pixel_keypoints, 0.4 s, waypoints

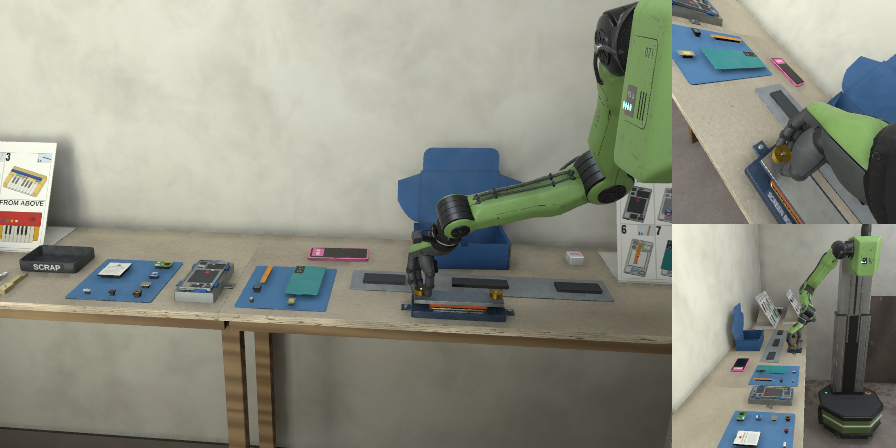R 186 140 1471, -1 95 31, -31 -29 90, 18, tips 7 31 123, 24 63 125, 6 65 125, -10 41 59. Base. Camera 675, 0 -94 -34

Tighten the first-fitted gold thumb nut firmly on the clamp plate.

R586516503583596505584591495t518535483i497484494m499483492r500501498 B500500499
